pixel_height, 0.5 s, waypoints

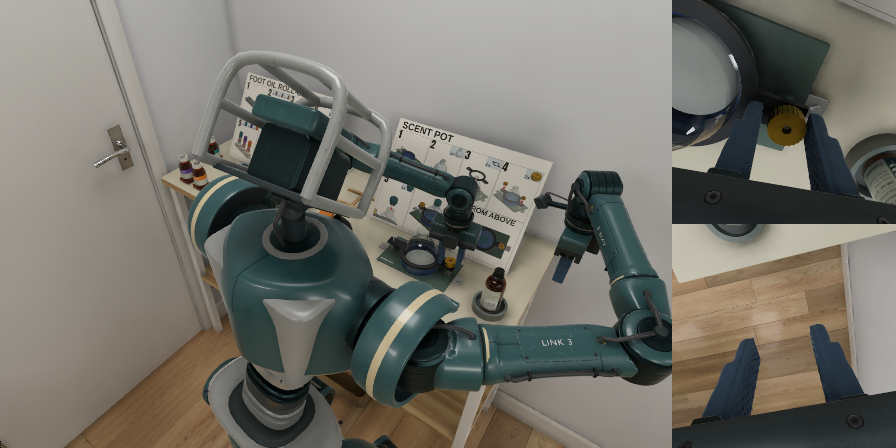R 461 684 659, 0 100 0, 60 0 80, 40. L 271 801 807, 1 100 -2, 87 -1 -49, 33. Base. Camera 855, -1 64 77, 100 2 0

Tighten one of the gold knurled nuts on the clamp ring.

R562268172500500500500 L449259056500368502500 B500500500
